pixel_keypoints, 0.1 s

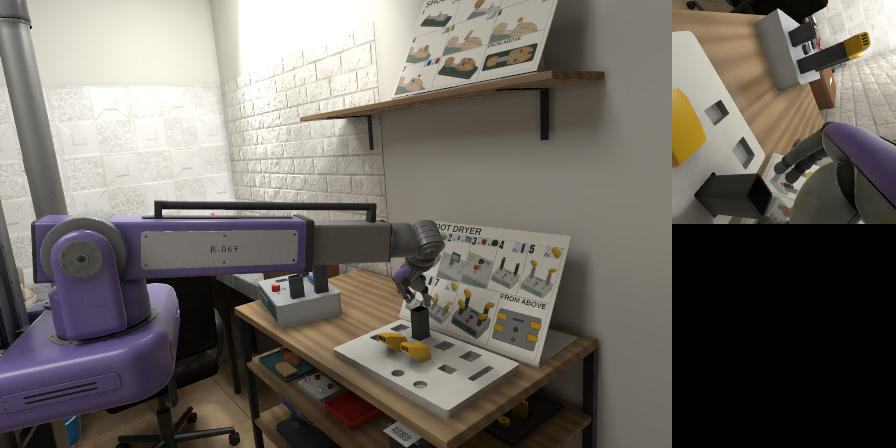R 204 188 1107, 45 78 43, -59 -10 80, 42, tips 15 19 122, 24 76 123, 7 76 123, -9 31 78, -18 32 70. Camera 529, -9 -98 -19

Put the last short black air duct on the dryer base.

R561557501590615500571607500t500499500i500501500m500499500r500500499l501500500
